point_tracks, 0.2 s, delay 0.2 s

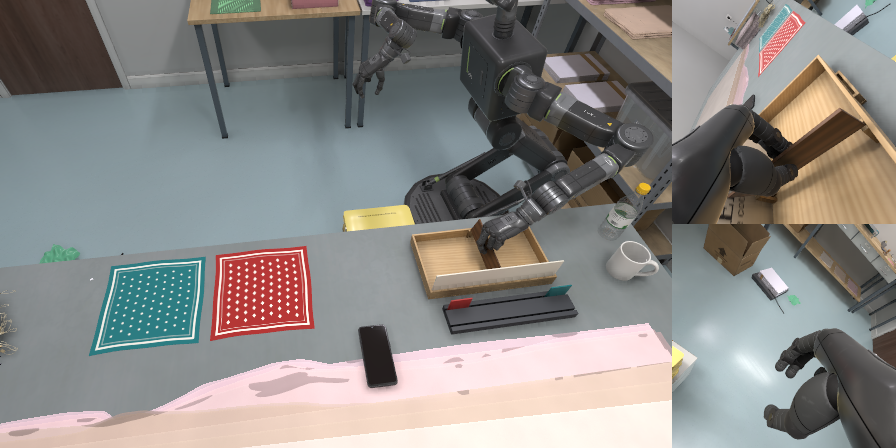R 120 -471 1534, 0 63 77, -98 16 -14, 40, tips 15 19 124, 24 74 125, 6 75 125, -10 40 66, -21 39 59. L 441 71 1260, -18 77 61, 96 0 28, 0, tips 15 -39 125, 24 -53 126, 6 -54 125, -10 -43 56, -22 -42 51. Base. Camera 1081, 1 -64 -77
0: (370.8, 60.4, 1.441)
1: (376.6, 90.5, 1.538)
2: (360.3, 92.5, 1.529)
3: (0.015, 0.019, 0.124)
4: (0.024, 0.074, 0.125)
5: (0.006, 0.075, 0.125)
6: (-0.010, 0.040, 0.066)
7: (-0.021, 0.039, 0.059)
10: (501.8, 215.2, 1.187)
11: (487.8, 247.1, 1.263)
12: (482.0, 247.3, 1.257)
13: (0.015, -0.039, 0.125)
14: (0.024, -0.053, 0.126)
15: (0.006, -0.054, 0.125)
16: (-0.010, -0.043, 0.056)
17: (-0.022, -0.042, 0.051)
base: (0.000, 0.000, 0.000)

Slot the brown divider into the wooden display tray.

0: (370.6, 60.5, 1.441)
1: (376.5, 90.5, 1.538)
2: (360.2, 92.6, 1.529)
6: (-0.010, 0.041, 0.066)
10: (492.6, 216.2, 1.186)
11: (485.8, 247.7, 1.264)
12: (479.5, 248.6, 1.260)
13: (0.018, -0.055, 0.119)
14: (0.022, -0.044, 0.123)
15: (0.006, -0.048, 0.122)
16: (-0.010, -0.044, 0.055)
17: (-0.021, -0.042, 0.051)
